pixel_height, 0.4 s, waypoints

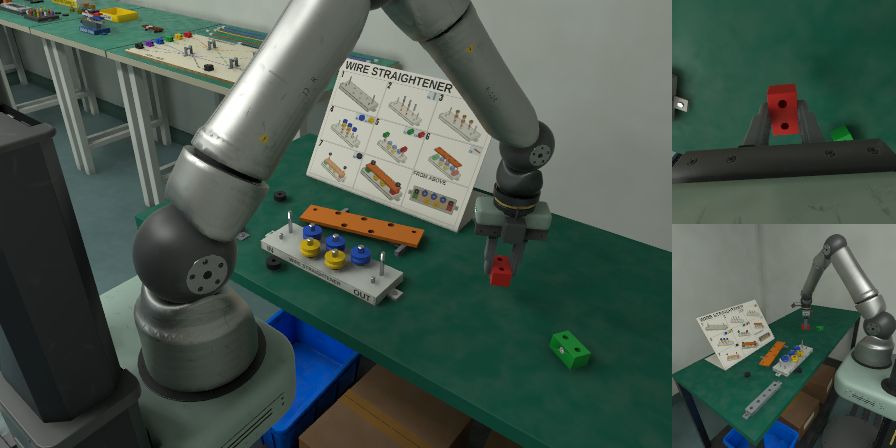R 285 546 725, 0 100 0, 99 0 -15, 29. Base. Camera 627, 1 54 84, 100 -1 0

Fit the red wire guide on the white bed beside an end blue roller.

R427239118499535501471
